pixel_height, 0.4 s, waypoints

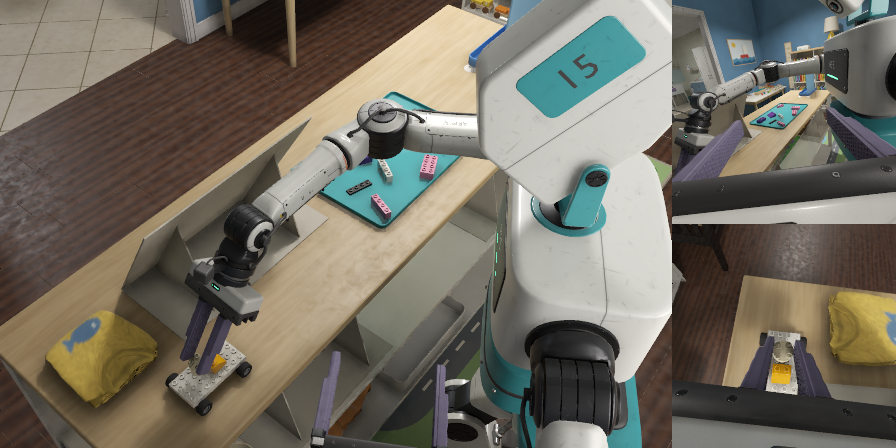R -233 1008 627, -38 82 -42, -75 -1 67, 30. L 72 796 479, 15 7 99, 99 0 -15, 128. Base. Camera 1099, 0 73 68, 100 0 0

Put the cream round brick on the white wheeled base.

R195358092500500500471 L386370303500500500500 B500500500
